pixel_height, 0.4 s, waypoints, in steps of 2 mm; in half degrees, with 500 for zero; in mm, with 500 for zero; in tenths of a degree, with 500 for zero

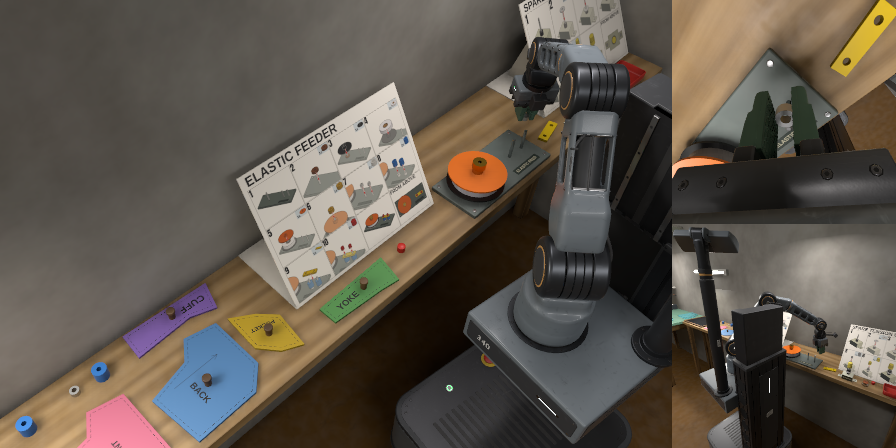R 461 1011 1245, -2 98 17, 99 0 11, 16. Base. Camera 1906, 0 75 66, 100 0 0

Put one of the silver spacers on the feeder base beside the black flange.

R518117456500451500484 B500500500
